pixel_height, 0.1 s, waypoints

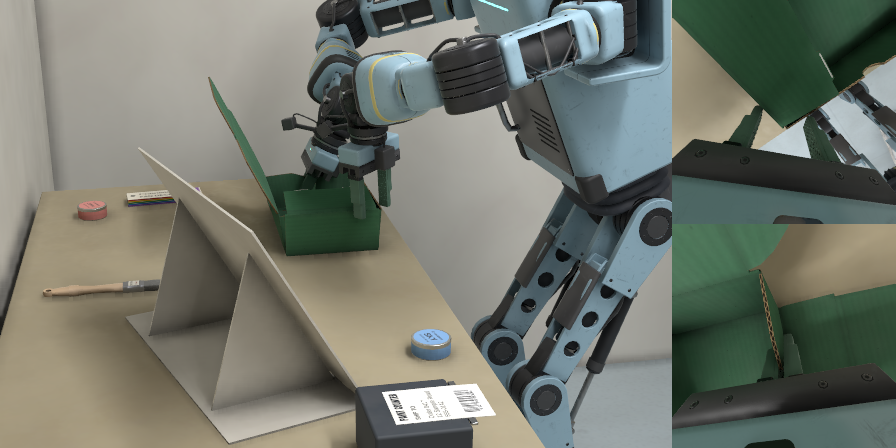R -84 653 1999, -46 89 -7, -15 0 99, 3. L 56 590 1780, 5 100 6, 66 -8 75, 58. Base. Camera 671, 0 33 94, 100 1 0

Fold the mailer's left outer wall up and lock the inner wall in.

R297206006500500500501 L367195098543486468531 B500500500
